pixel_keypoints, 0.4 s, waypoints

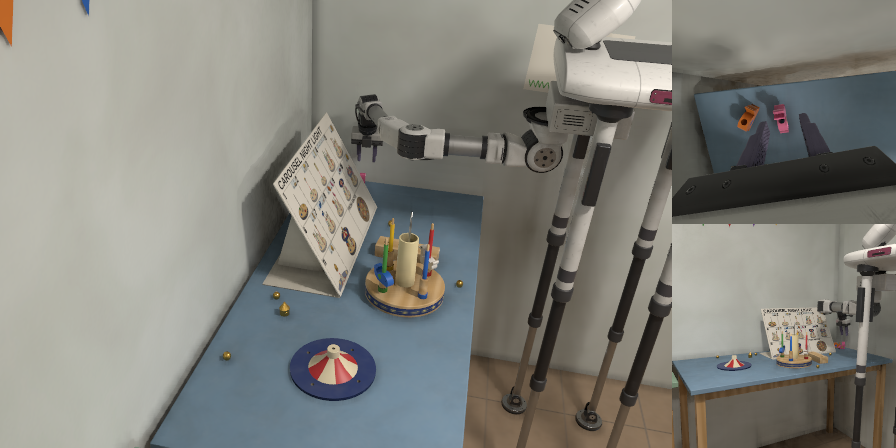R 111 -239 2346, 0 73 68, 99 8 -9, 42. Base. Camera 1912, 3 -86 -51

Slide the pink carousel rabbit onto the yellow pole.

R527364507518405506534407505 B500500500
